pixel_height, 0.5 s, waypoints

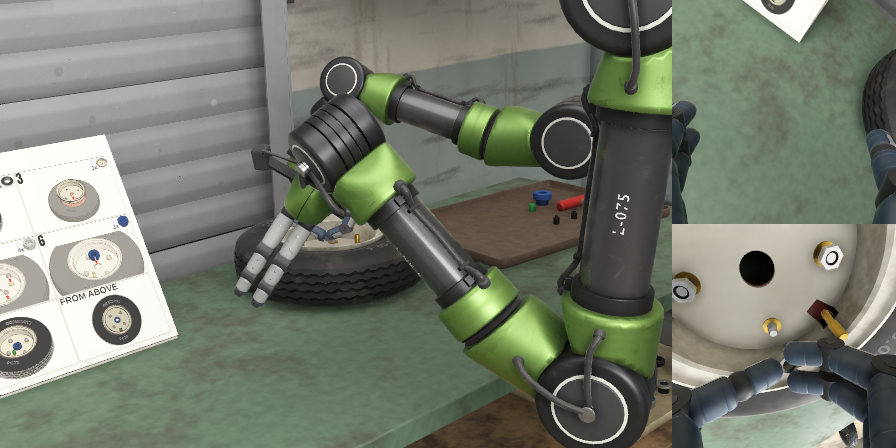R -31 424 1330, 12 95 -28, 98 -16 -14, 1, tips 0 -10 129, 12 8 130, -12 9 131. L -84 353 1049, -46 81 37, 37 -20 91, 126, tips 0 75 146, 12 -74 146, -12 -74 146. Base. Camera 505, -1 29 96, 100 4 0

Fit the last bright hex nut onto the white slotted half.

R326251059500500500499t500500501i500499499m500499499 L278256152t500499500i500500500m500500500 B500500500
